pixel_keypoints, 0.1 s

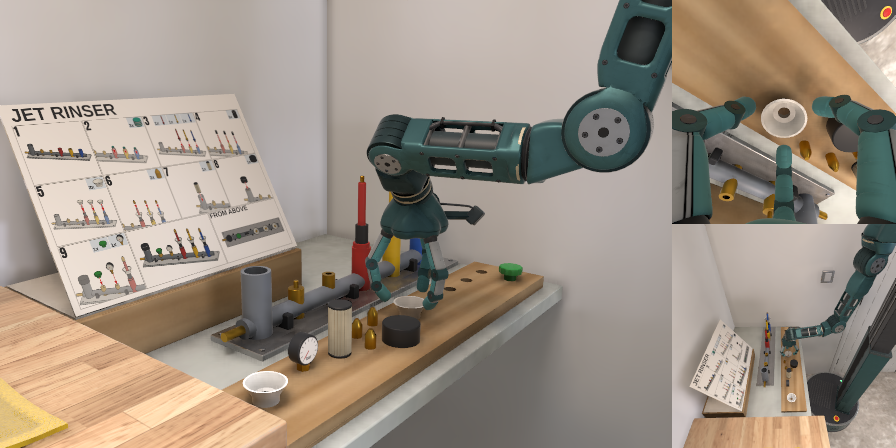R 116 103 973, 0 97 24, -50 21 -84, 64, tips 0 -41 152, 35 20 152, -35 20 153. Base. Camera 382, 0 -97 -25

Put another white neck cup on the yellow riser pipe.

R577503505584603505562629505t500500500i500500500m500500500 B500500500
